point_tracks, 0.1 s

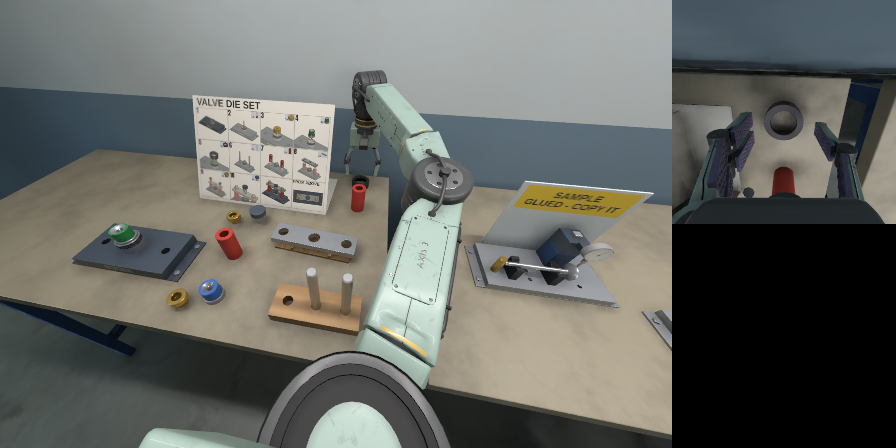R 86 -179 748, 0 70 71, 99 11 -11, 77. Base. Head 10 46. Camera 470, 0 -70 -72
0: (364.0, 134.0, 0.662)
1: (346.3, 168.1, 0.753)
2: (375.5, 170.5, 0.743)
base: (0.000, 0.000, 0.000)
head: (0.171, 0.799)

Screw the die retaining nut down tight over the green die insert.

0: (363.8, 136.1, 0.666)
1: (346.1, 169.8, 0.758)
2: (375.1, 172.1, 0.747)
